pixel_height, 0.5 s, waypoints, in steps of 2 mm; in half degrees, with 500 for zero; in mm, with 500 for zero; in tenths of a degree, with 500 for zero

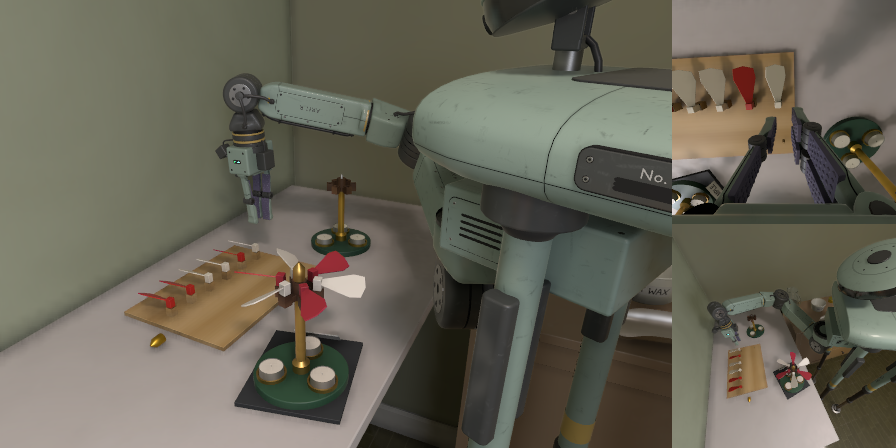R -161 390 985, 6 100 -1, 51 -2 86, 19. Base. Camera 1362, 0 39 92, 100 -1 0

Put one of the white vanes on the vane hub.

R253238457500494501500 B500500500
